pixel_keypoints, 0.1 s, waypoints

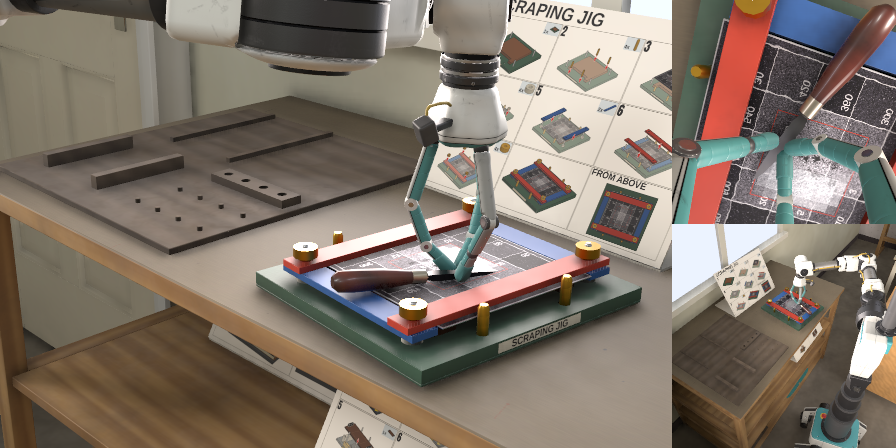R 129 47 1156, -3 94 35, -41 -33 85, 5, tips 0 -12 199, 2 6 198, -7 5 198. Base. Camera 508, 0 -93 -36

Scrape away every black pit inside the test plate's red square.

R592384542594540544580534536t500506499i495493498m505497499 B500500499
